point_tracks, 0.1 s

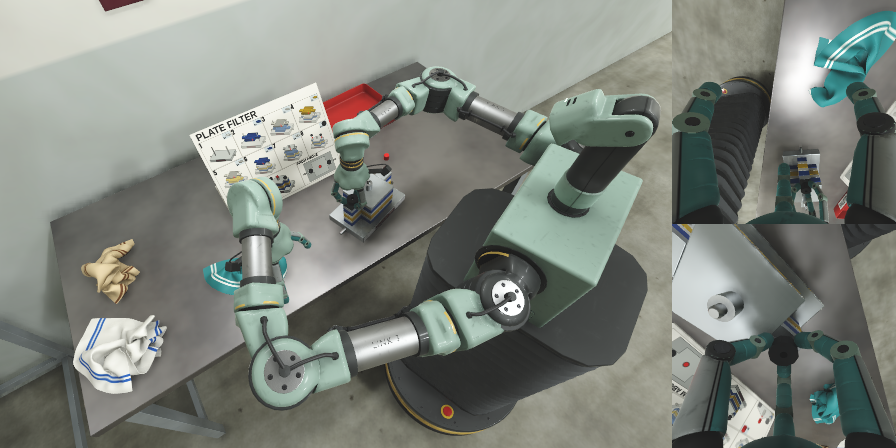R 48 -70 1002, 5 56 83, -47 74 -47, 28, tips 0 -22 146, 19 11 146, -19 11 147. L -129 96 798, 5 57 82, -95 -22 21, 142, tips 0 82 147, 71 -41 147, -71 -41 147. Base. Camera 913, -5 -57 -82
0: (350.8, 170.1, 0.903)
1: (355.2, 192.8, 1.013)
2: (347.7, 204.7, 0.991)
3: (0.000, -0.022, 0.146)
4: (0.019, 0.011, 0.146)
5: (-0.019, 0.011, 0.147)
10: (267.8, 236.8, 0.699)
11: (247.0, 256.4, 0.815)
12: (312.0, 273.4, 0.781)
13: (0.000, 0.082, 0.147)
14: (0.071, -0.041, 0.147)
15: (-0.071, -0.041, 0.147)
base: (0.000, 0.000, 0.000)

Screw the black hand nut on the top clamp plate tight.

0: (351.1, 170.0, 0.902)
1: (356.4, 195.8, 1.006)
2: (347.0, 201.2, 0.997)
3: (0.000, -0.016, 0.144)
4: (0.011, 0.007, 0.143)
5: (-0.011, 0.005, 0.144)
10: (268.0, 236.7, 0.699)
11: (247.1, 256.3, 0.815)
12: (312.1, 273.2, 0.781)
base: (0.000, 0.000, -0.001)
